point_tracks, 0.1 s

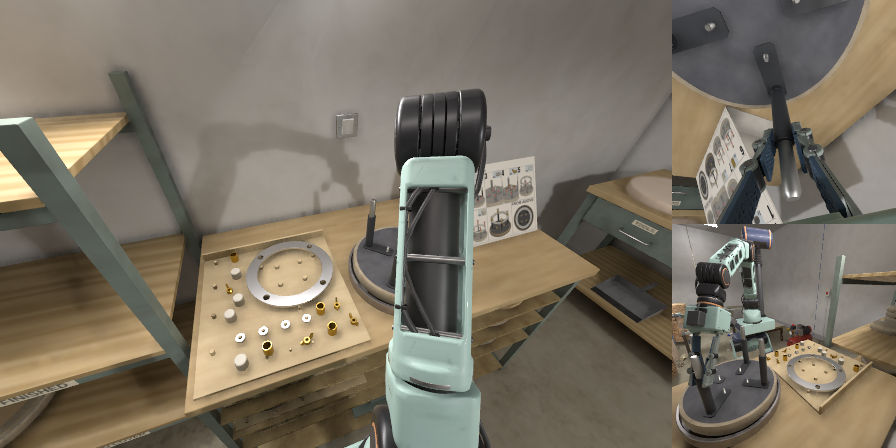R 282 -56 868, 21 44 87, -90 -27 35, 25. Base. Camera 680, 0 -79 -61
0: (422.3, 186.0, 0.763)
1: (426.0, 208.0, 0.860)
2: (412.5, 204.6, 0.876)
base: (0.000, 0.000, 0.000)

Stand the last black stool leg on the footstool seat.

0: (422.3, 186.1, 0.764)
1: (428.7, 209.0, 0.857)
2: (410.0, 204.4, 0.879)
